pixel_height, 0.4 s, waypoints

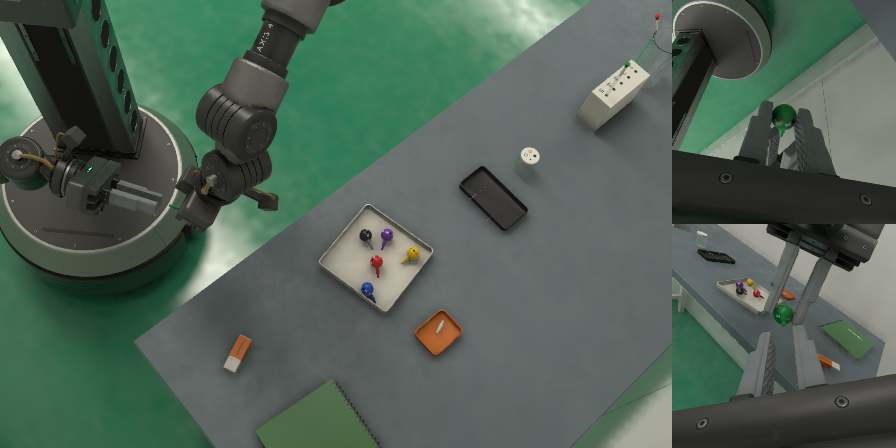R -222 1105 529, 96 11 -25, -13 -61 -78, 18. L -162 1100 517, -42 90 11, -34 -5 -94, 22. Camera 1246, 6 91 41, 100 -7 0

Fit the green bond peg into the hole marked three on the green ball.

R151202142498499501500 L186207147500500500478
